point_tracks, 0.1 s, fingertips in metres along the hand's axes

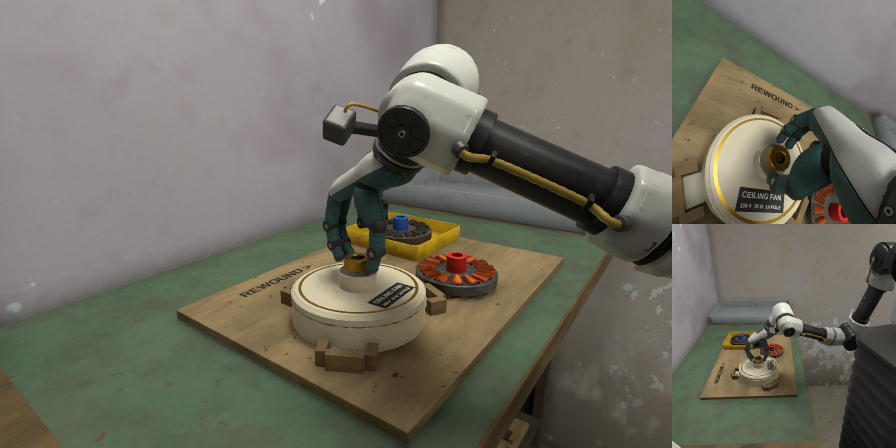R 27 39 544, 3 96 29, -58 -22 78, 40, tips 15 20 124, 24 74 125, 6 74 125, -10 40 62, -21 39 58. Base. Camera 295, -3 -96 -29
0: (354.9, 158.5, 0.509)
1: (371.9, 261.3, 0.521)
2: (342.3, 248.1, 0.567)
3 thumb: (0.015, 0.020, 0.124)
4 index: (0.024, 0.074, 0.125)
5 middle: (0.006, 0.074, 0.125)
6 ring: (-0.010, 0.040, 0.062)
7 little: (-0.021, 0.039, 0.058)
base: (0.000, 0.000, 0.000)

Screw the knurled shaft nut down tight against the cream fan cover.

0: (356.2, 157.9, 0.510)
1: (379.2, 257.6, 0.530)
2: (335.9, 250.7, 0.557)
5 middle: (0.007, 0.075, 0.125)
6 ring: (-0.010, 0.040, 0.064)
7 little: (-0.021, 0.039, 0.059)
